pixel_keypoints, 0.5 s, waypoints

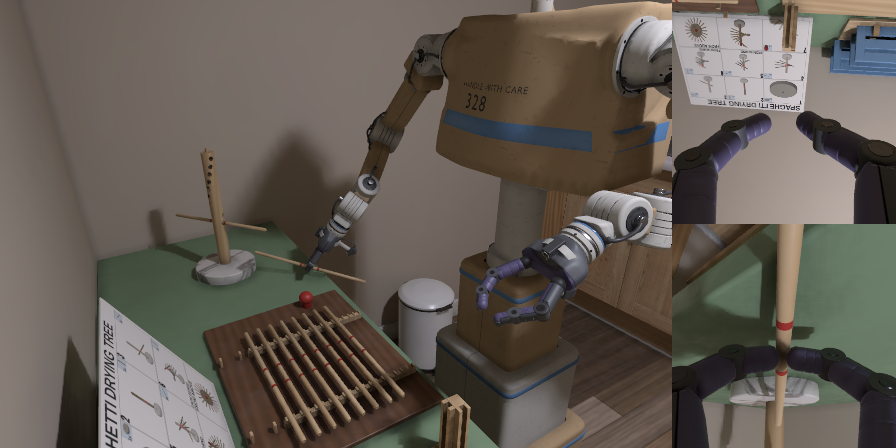R -83 127 1299, -54 74 40, -17 37 -91, 4, tips 0 -11 130, 0 9 131. L 224 122 626, -81 57 -11, 41 44 -80, 18, tips 0 17 146, 0 -17 146. Base. Camera 654, -5 -92 -39

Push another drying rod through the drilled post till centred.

R490463501466512474465513479t500503499i500496498 L719553501666639498645612504t500500500i500500500
